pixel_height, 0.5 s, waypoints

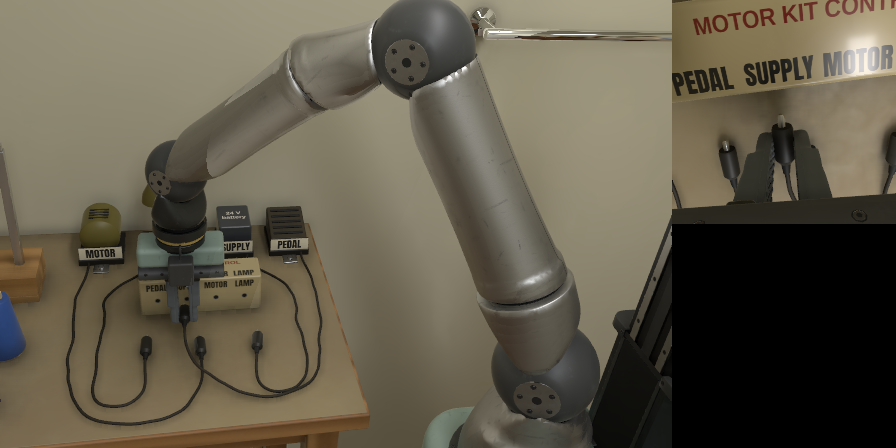R -162 658 794, 1 100 0, 99 -1 16, 14. Camera 701, 4 53 85, 100 -8 0

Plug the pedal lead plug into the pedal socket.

R156311035500496501486
